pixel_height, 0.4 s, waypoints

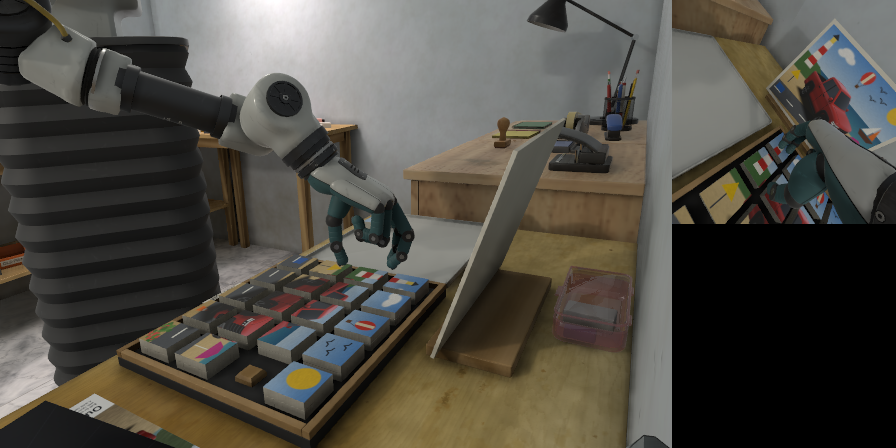R 30 227 586, 0 100 0, 99 0 -13, 51, tips 15 14 124, 24 80 125, 6 80 126, -10 40 64, -22 39 58. Base. Camera 292, -2 29 96, 100 5 0

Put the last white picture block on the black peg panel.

R372228059500443501499t500500500i499500500m500500500r500500502l500500501 B500500500
